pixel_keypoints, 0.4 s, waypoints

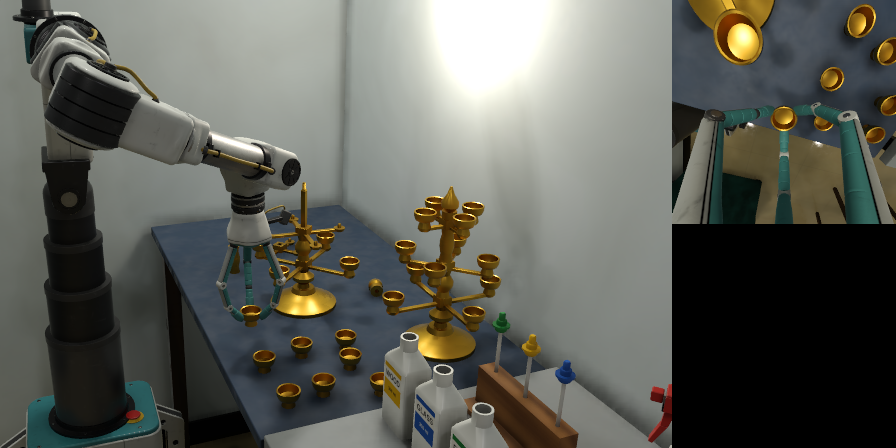R -158 164 1379, -2 94 35, 19 35 -92, 32, tips 0 -22 198, 19 11 199, -20 12 199. Base. Camera 719, 2 -94 -35

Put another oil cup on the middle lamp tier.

R419453518420536513421548523t500508498i489494496m511492496 B500500500
